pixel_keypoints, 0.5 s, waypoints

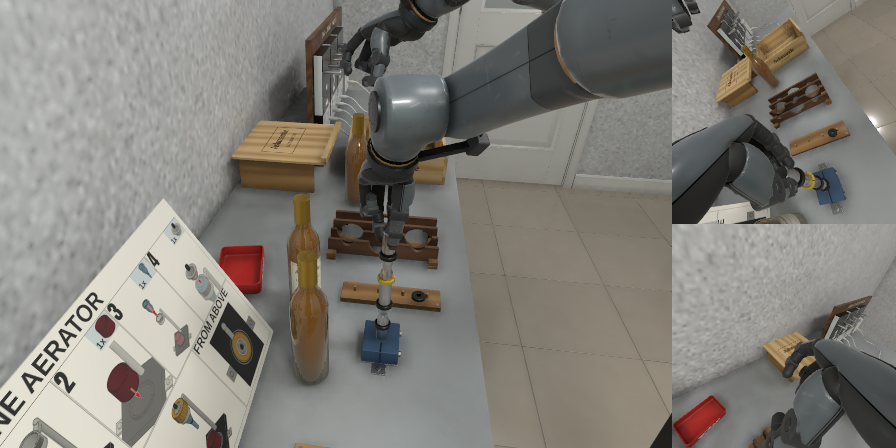R 37 -245 810, -39 84 37, -36 -51 78, 28, tips 17 16 108, 27 77 109, 6 44 75, -13 40 67. L 79 15 677, 1 92 38, 14 38 -91, 11, tips 16 -33 123, 25 -60 125, 6 -60 124, -13 -41 58. Camera 616, 1 -84 -54

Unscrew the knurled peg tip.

R550183502526293499514281504t500500500i500500500m500500500r500500500 L546395492558515513546510490t503482494i499510497m500507497r500500500
